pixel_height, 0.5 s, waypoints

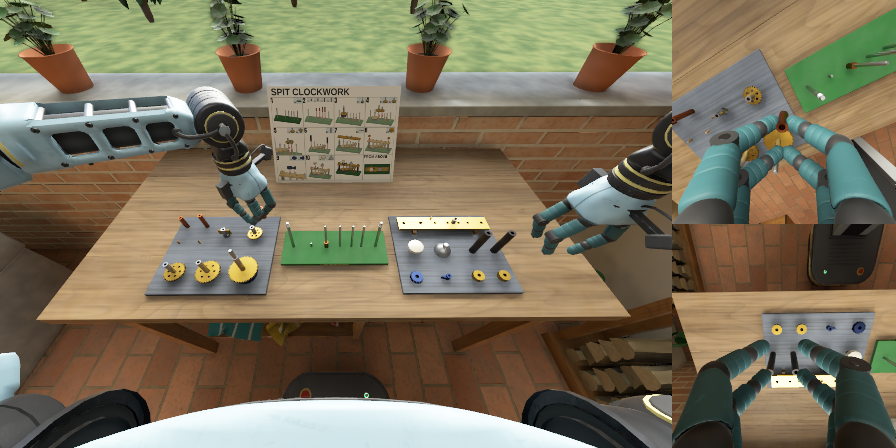R 407 344 230, 0 100 0, -100 0 0, 29, tips 19 -22 131, 19 22 131, -19 22 131, -19 -22 131. L -181 386 329, -1 100 0, 88 1 -47, 6, tips 19 9 131, 19 -13 132, -19 -6 130, -19 5 130. Base. Head 0 52. Camera 551, 0 79 61, 100 0 0

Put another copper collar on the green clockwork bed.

R556239207500500500499t500500500i500500500m500500500r500500500 L333211180500508499494t500490496i500516494m500510495r500490495 B500500500
